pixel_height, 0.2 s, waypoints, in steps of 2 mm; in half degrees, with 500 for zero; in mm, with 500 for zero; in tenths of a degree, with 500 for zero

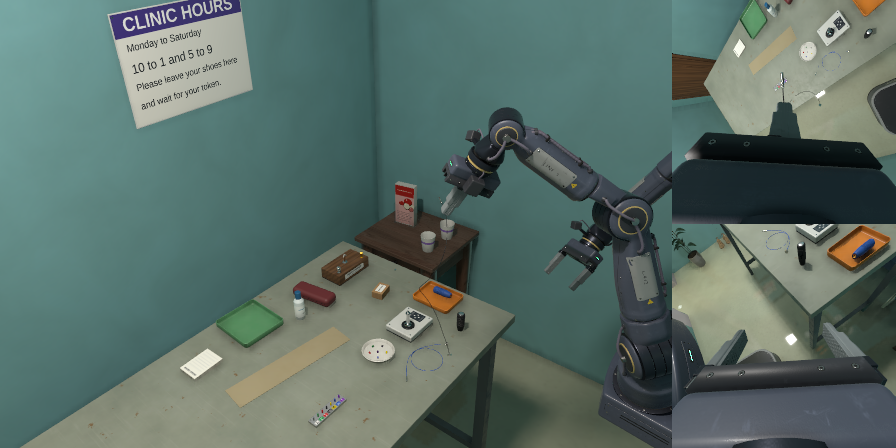R 617 1041 1386, -69 65 -31, -27 16 95, 110. L 209 614 1094, -46 87 16, 89 46 6, 0. Base. Camera 1994, -3 50 86, 100 7 0

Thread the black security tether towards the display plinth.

R560277477500500500500 L446208690 B503497501
